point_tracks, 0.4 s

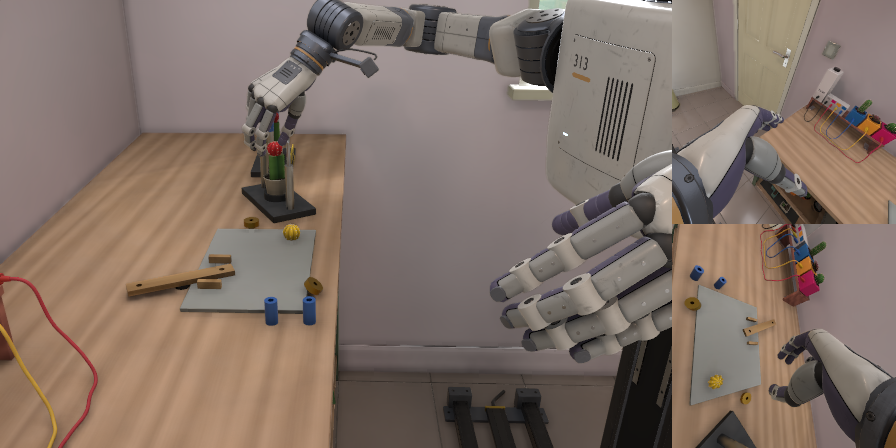R -110 -139 1067, -27 77 58, -63 31 -71, 42, tips 15 18 125, 24 76 126, 6 75 125, -10 40 66, -21 39 59. L 134 20 406, -66 38 65, 54 -36 76, 96, tips 15 12 123, 21 -106 124, 4 -106 125, -13 -107 122, -28 -104 102. Base. Camera 513, 0 -91 -42
0: (286.2, 76.7, 0.998)
1: (282.8, 137.1, 1.089)
2: (256.8, 145.0, 1.045)
3: (0.015, 0.018, 0.125)
4: (0.024, 0.076, 0.126)
5: (0.006, 0.075, 0.125)
6: (-0.010, 0.040, 0.066)
7: (-0.021, 0.039, 0.059)
10: (745.2, 172.9, 0.328)
11: (567.5, 221.7, 0.450)
12: (514.4, 294.3, 0.362)
13: (0.015, 0.012, 0.123)
14: (0.021, -0.106, 0.124)
15: (0.004, -0.106, 0.125)
16: (-0.013, -0.107, 0.122)
17: (-0.028, -0.104, 0.102)
base: (0.000, 0.000, 0.000)

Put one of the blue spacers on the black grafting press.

0: (291.5, 106.5, 0.917)
1: (279.7, 170.1, 1.004)
2: (258.5, 181.6, 0.952)
5: (0.006, 0.076, 0.125)
6: (-0.010, 0.041, 0.065)
7: (-0.021, 0.040, 0.059)
10: (745.2, 173.2, 0.328)
11: (567.5, 221.8, 0.450)
12: (514.3, 294.4, 0.362)
